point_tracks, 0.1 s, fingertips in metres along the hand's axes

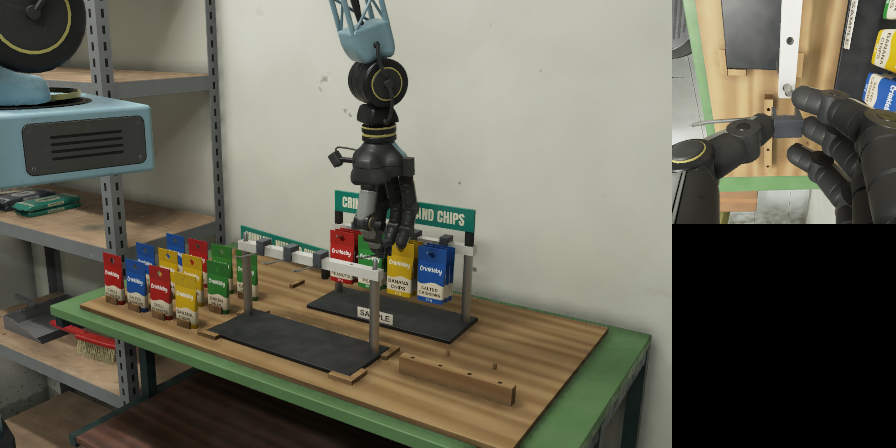R 83 24 1274, 5 95 32, 57 -29 77, 23, tips 0 -20 175, 30 15 176, 0 26 179, -30 15 176. Camera 614, 0 -96 -26
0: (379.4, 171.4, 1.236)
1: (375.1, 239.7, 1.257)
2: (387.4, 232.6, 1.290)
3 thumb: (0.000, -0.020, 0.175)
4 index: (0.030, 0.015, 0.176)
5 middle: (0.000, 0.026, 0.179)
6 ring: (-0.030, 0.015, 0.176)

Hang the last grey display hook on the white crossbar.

0: (357.3, 170.3, 1.267)
1: (355.6, 235.8, 1.294)
2: (363.8, 231.3, 1.315)
3 thumb: (0.000, -0.012, 0.172)
5 middle: (0.000, 0.012, 0.175)
6 ring: (-0.030, 0.015, 0.177)
